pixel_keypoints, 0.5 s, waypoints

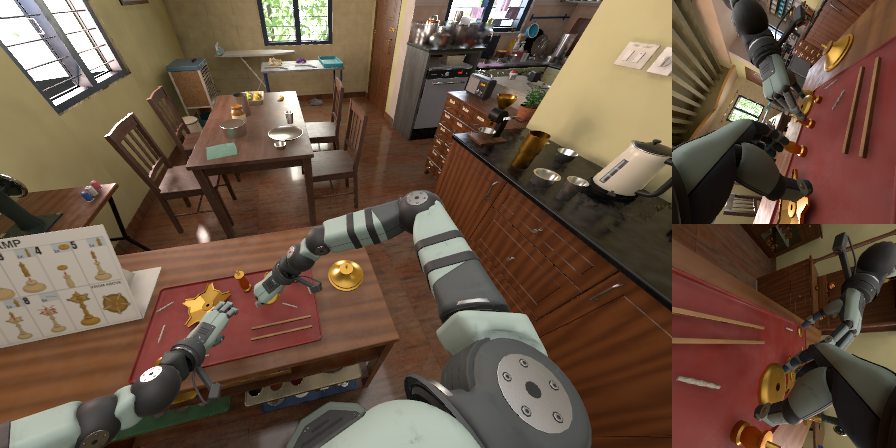R -197 209 654, -29 39 87, -72 51 -47, 35, tips 13 6 105, 12 67 105, 5 38 52, -9 36 47. L -280 260 579, -10 34 93, -32 88 -36, 52, tips 13 -7 105, 18 -72 105, 3 -72 105, -10 -72 102. Base. Head -27 46. Camera 1548, 0 -70 -72

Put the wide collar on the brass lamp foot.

R497550549497558539485565562t500512500i501489499m500500500r500500500 L372654500384672497399624502t500500500i500500500m500500500r500500500 B500500500
